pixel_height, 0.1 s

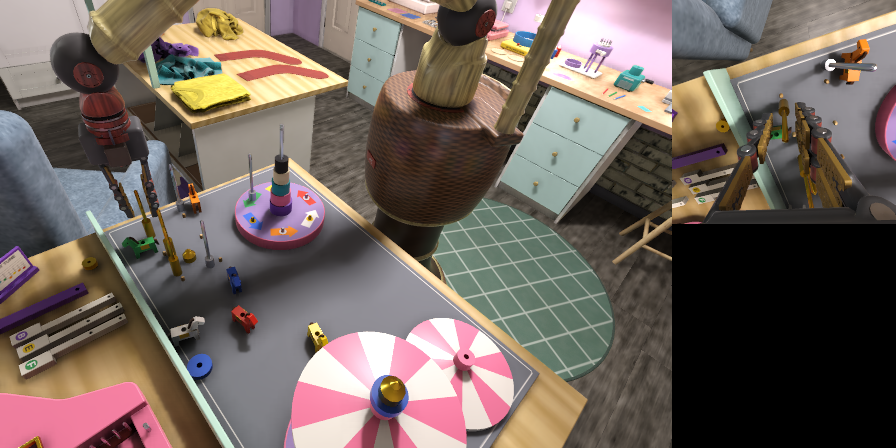R -334 519 536, 1 100 1, 89 -2 46, 30. Camera 618, 8 70 71, 99 -12 0

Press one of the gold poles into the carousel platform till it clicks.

R144216067500500501500
